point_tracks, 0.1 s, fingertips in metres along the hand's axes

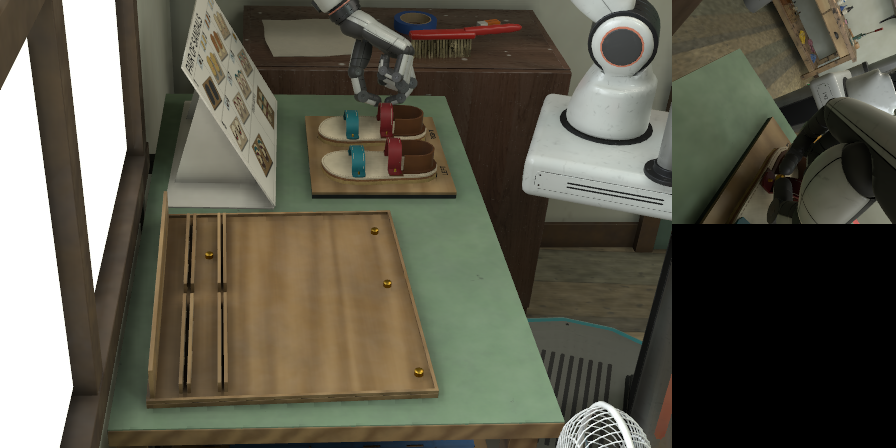R 94 -230 1979, 0 99 17, 99 -2 14, 0, tips 24 52 155, 26 79 157, 10 64 89, -14 61 80, -31 60 72. Base. Camera 923, 4 -84 -54
0: (383.1, 45.3, 1.959)
1: (377.7, 106.9, 1.977)
2: (387.6, 106.8, 1.980)
3 thumb: (0.024, 0.052, 0.155)
4 index: (0.026, 0.079, 0.157)
5 middle: (0.010, 0.064, 0.089)
6 ring: (-0.014, 0.061, 0.080)
7 little: (-0.031, 0.060, 0.072)
base: (0.000, 0.000, 0.000)

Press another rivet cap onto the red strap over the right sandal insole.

0: (383.5, 47.1, 1.959)
1: (377.8, 108.6, 1.979)
2: (387.7, 108.6, 1.982)
3 thumb: (0.025, 0.060, 0.151)
4 index: (0.027, 0.072, 0.153)
6 ring: (-0.015, 0.061, 0.079)
